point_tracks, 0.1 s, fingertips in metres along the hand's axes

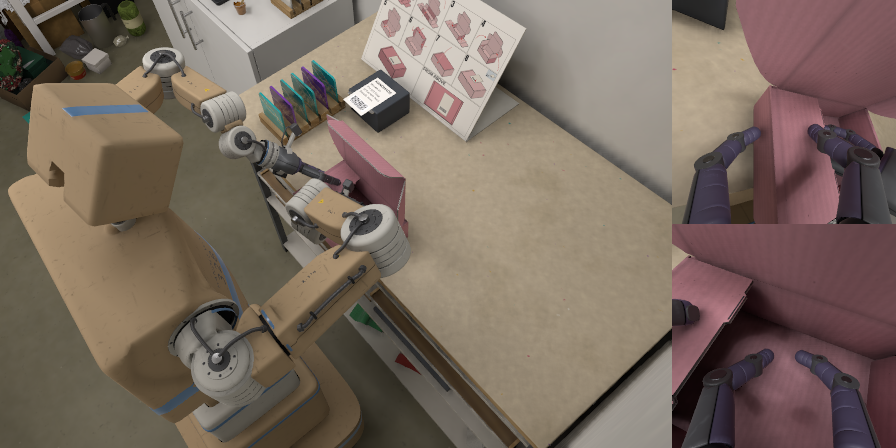R 58 -23 1313, 44 -9 90, 83 41 -37, 24, tips 0 -20 146, 0 21 147. L -18 -110 1320, 83 28 49, 41 30 -86, 55, tips 0 36 146, 0 -35 147. Base. Camera 1968, -11 -53 -84
0: (337.5, 217.1, 1.205)
1: (351.7, 209.4, 1.321)
2: (367.6, 217.0, 1.305)
3 thumb: (0.000, -0.020, 0.146)
4 index: (0.000, 0.021, 0.147)
10: (283.0, 159.7, 1.261)
11: (333.7, 180.4, 1.287)
12: (321.2, 173.0, 1.352)
13 thumb: (0.000, 0.036, 0.146)
14 index: (0.000, -0.035, 0.147)
base: (0.000, 0.000, 0.000)

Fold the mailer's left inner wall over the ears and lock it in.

0: (339.1, 219.8, 1.214)
1: (347.9, 210.5, 1.335)
2: (373.2, 222.5, 1.310)
3 thumb: (0.000, -0.029, 0.149)
4 index: (0.000, 0.037, 0.150)
10: (288.8, 164.2, 1.261)
11: (336.7, 184.4, 1.305)
12: (324.6, 174.5, 1.356)
13 thumb: (0.000, 0.030, 0.145)
14 index: (0.000, -0.027, 0.146)
